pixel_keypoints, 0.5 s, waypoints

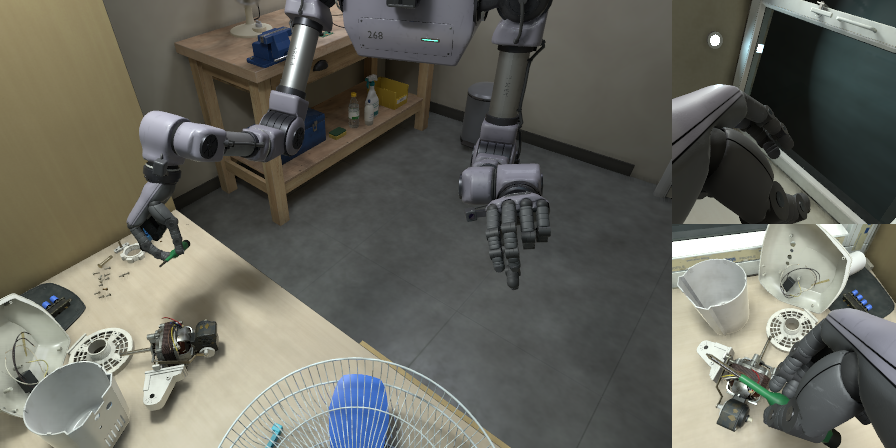R -318 54 839, 42 87 27, -91 41 8, 13, tips 14 29 125, 21 55 125, 5 57 126, -12 43 55, -28 41 50. L 226 61 573, -10 88 -47, 46 46 76, 44, tips 15 -17 124, 23 -77 125, 5 -77 125, -11 -40 66, -27 -37 60. Base. Camera 797, -4 -76 -65

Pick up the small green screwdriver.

R326467476367540413361551421t501514496i500494498m500493497r500500500l500499501 L665381513677463416669392453t500501500i500500500m500500500r500500499l500500500
